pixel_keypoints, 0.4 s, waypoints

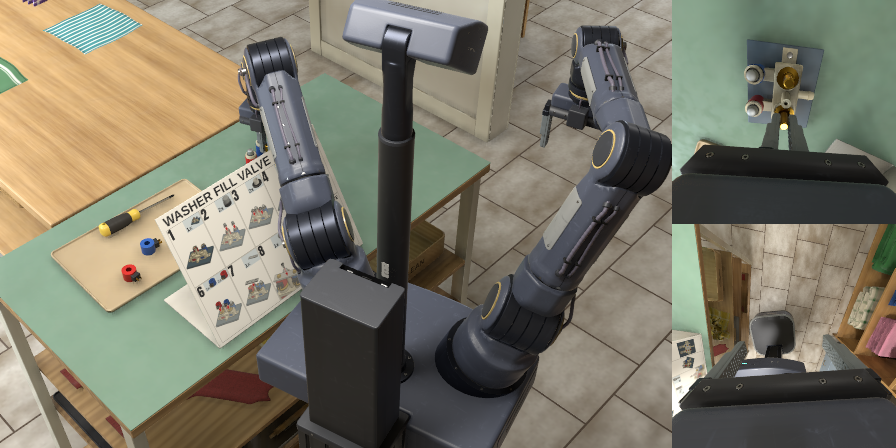R 452 -141 1631, 2 73 68, 86 33 -39, 110. L -168 -187 2110, 3 73 68, 92 25 -30, 11. Base. Camera 1383, -2 -73 -68

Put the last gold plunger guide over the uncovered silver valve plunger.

R747308500704372500770403500 L427325501435387502427384501 B500500500
